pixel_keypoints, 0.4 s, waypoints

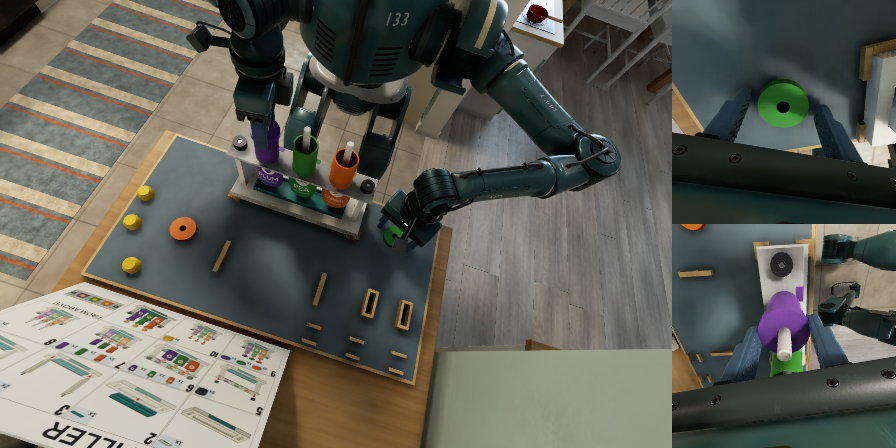R -122 -165 524, -15 39 91, 11 -91 41, 51. L 137 25 702, -14 39 91, -73 -67 17, 70. Base. Camera 1416, 14 -39 -91

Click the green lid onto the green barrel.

R423268500424385497434329504 L577484507548503502568529509 B500500500
